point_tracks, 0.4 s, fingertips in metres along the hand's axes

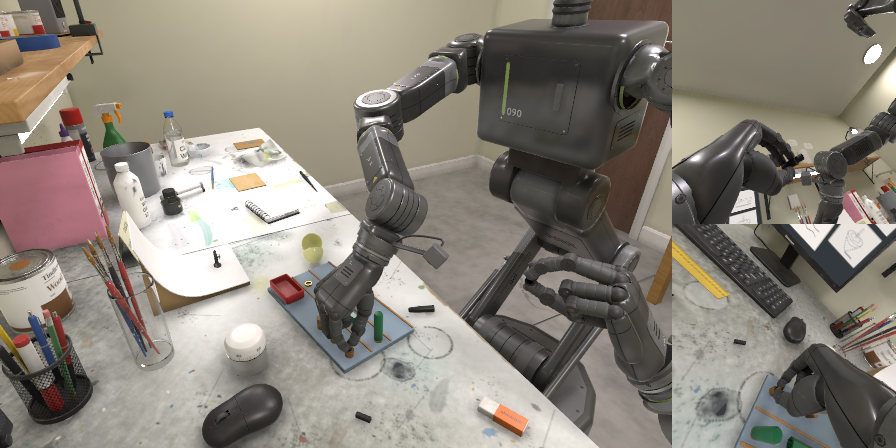R 20 183 645, 4 88 48, -82 30 -48, 0, tips 15 38 124, 16 55 125, 7 44 68, -10 40 60, -21 40 55. L 242 66 497, -82 -25 52, 4 87 48, 6, tips 15 -35 124, 25 -56 125, 6 -56 125, -11 -43 56, -22 -42 51. Base. Camera 511, -4 -88 -48
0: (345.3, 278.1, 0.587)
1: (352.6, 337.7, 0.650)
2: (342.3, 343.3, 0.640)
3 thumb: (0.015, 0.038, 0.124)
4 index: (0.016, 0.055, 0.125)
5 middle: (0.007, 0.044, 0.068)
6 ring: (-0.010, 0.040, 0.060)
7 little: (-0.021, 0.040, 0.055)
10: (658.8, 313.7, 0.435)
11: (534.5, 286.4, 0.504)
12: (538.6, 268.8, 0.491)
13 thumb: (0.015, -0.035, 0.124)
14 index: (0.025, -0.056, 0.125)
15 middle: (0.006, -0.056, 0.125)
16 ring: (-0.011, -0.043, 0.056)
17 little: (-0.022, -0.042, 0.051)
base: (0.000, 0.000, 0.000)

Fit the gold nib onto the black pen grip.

0: (345.2, 272.2, 0.582)
1: (352.6, 332.9, 0.644)
2: (342.1, 338.5, 0.635)
3 thumb: (0.016, 0.042, 0.123)
4 index: (0.017, 0.050, 0.124)
5 middle: (0.007, 0.044, 0.067)
6 ring: (-0.010, 0.041, 0.059)
7 little: (-0.021, 0.041, 0.053)
10: (658.7, 313.8, 0.435)
11: (534.9, 284.4, 0.502)
12: (538.1, 270.9, 0.492)
13 thumb: (0.017, -0.051, 0.118)
14 index: (0.023, -0.049, 0.123)
15 middle: (0.006, -0.049, 0.122)
